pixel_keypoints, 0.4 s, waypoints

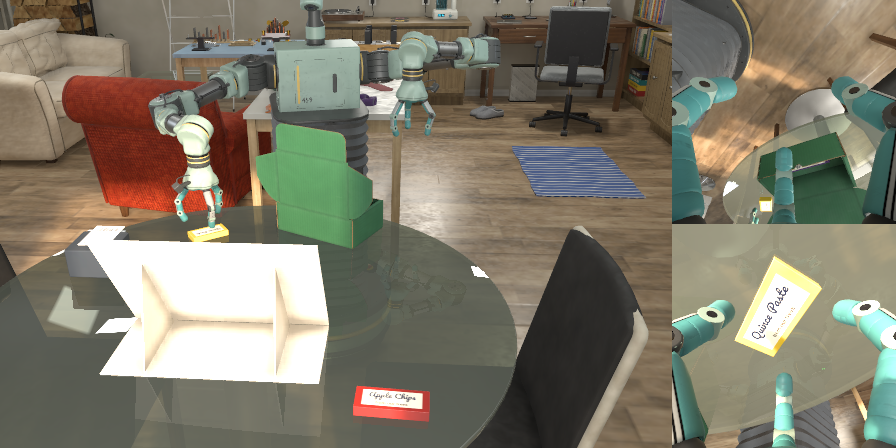R -361 -21 1770, 1 91 41, -51 -35 79, 92, tips 0 -54 146, 47 27 146, -46 27 146. L 225 -287 1945, 1 92 40, 89 17 -43, 89, tips 0 53 147, 45 -26 147, -45 -26 147. Base. Camera 762, -2 -91 -41

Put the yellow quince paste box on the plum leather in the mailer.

R365446509378518508363495511t500500500i500500500m500500500 L574298500591360499555354501t500500500i500500500m500500500 B500500500
